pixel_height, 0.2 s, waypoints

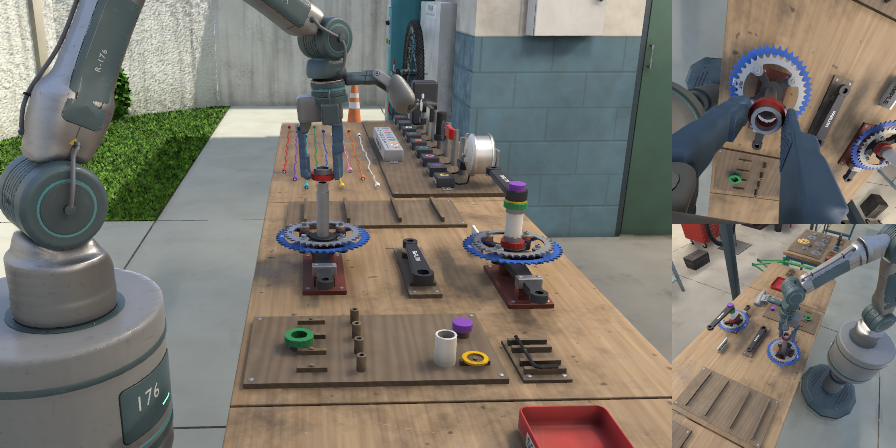R -4 329 1304, 6 100 0, 100 -6 5, 42. Base. Camera 513, 0 32 95, 100 0 0

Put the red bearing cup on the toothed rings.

R333172182500500500494 B500500500
